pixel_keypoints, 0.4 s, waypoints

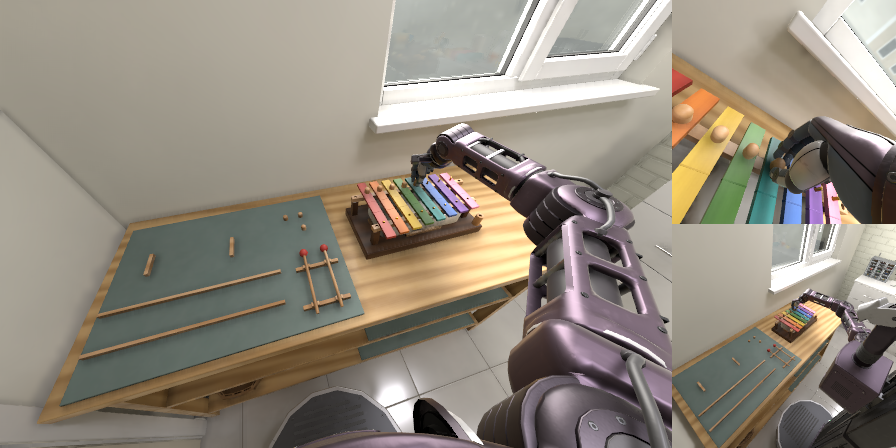R 251 -133 695, 0 68 73, -3 -73 68, 9, tips 13 29 104, 19 50 105, 5 51 105, -8 34 48, -18 35 43. Base. Head -13 47. Camera 552, 0 -68 -74

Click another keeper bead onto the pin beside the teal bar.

R591382502579438507578433498t500501500i500499500m500499500r500500500l500499500 B500500500 E500500
